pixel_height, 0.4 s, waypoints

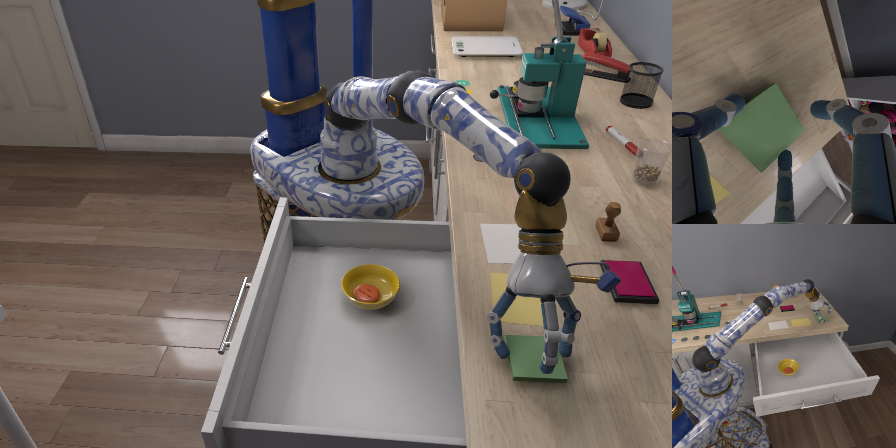R 267 651 551, -2 86 -51, -88 -25 -39, 78, tips 0 -54 146, 34 20 146, -41 25 147. Camera 837, -2 59 80, 100 4 0

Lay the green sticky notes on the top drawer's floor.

R536324230500500500487t500502500i502501501m503495499
